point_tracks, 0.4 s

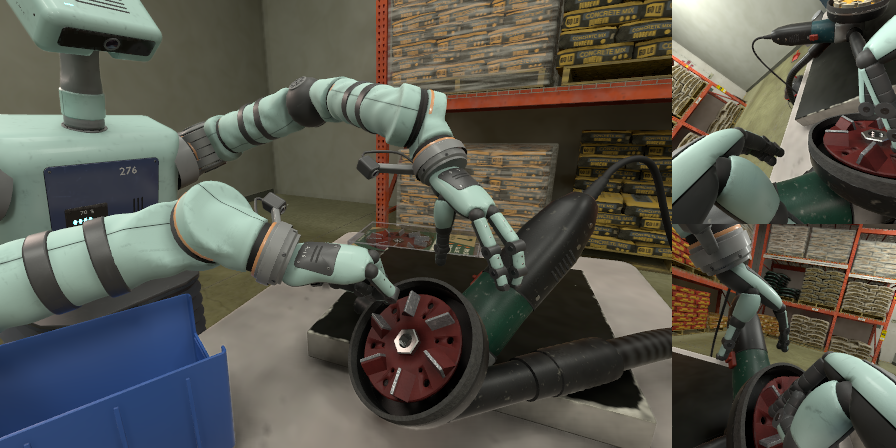R 53 83 386, 58 61 53, 76 -18 -63, 0, tips 18 37 67, 14 42 105, 5 37 63. L 150 49 387, 14 97 19, -37 -13 92, 81, tips 13 11 103, 18 -89 104, 3 -90 105. Camera 1066, -3 -96 -27
0: (316.3, 233.2, 0.322)
1: (374.7, 297.6, 0.392)
2: (389.8, 296.8, 0.379)
3: (0.018, 0.037, 0.067)
4: (0.014, 0.042, 0.105)
5: (0.005, 0.037, 0.063)
10: (461.7, 159.3, 0.364)
11: (439.6, 257.2, 0.433)
12: (505.9, 279.3, 0.341)
13: (0.013, 0.011, 0.103)
14: (0.018, -0.089, 0.104)
15: (0.003, -0.090, 0.105)

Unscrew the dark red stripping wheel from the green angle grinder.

0: (317.9, 235.2, 0.323)
1: (375.5, 299.1, 0.393)
2: (390.6, 298.4, 0.381)
3: (0.018, 0.038, 0.068)
4: (0.013, 0.048, 0.106)
5: (0.006, 0.036, 0.063)
10: (474.2, 210.6, 0.364)
11: (445.2, 295.6, 0.439)
12: (512.3, 333.7, 0.349)
